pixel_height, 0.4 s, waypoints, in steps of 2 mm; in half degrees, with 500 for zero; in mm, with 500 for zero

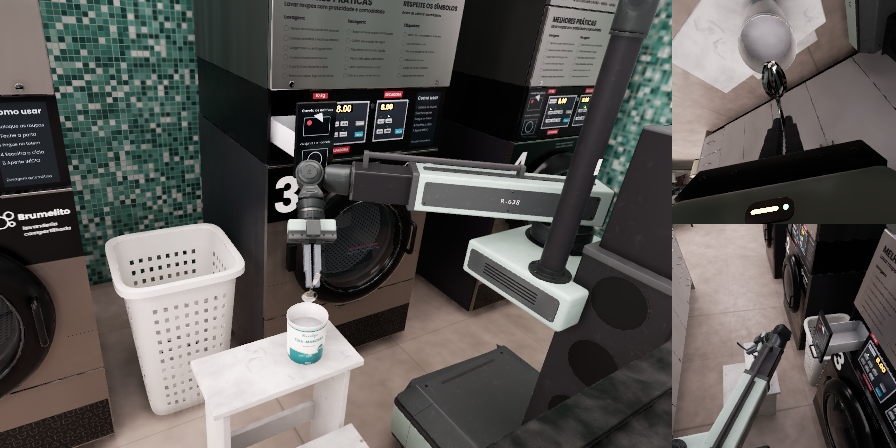R -6 578 891, 10 75 -65, 99 0 15, 7. Camera 1331, 4 43 90, 100 -8 0

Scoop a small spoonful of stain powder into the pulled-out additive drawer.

R313265394478499496494
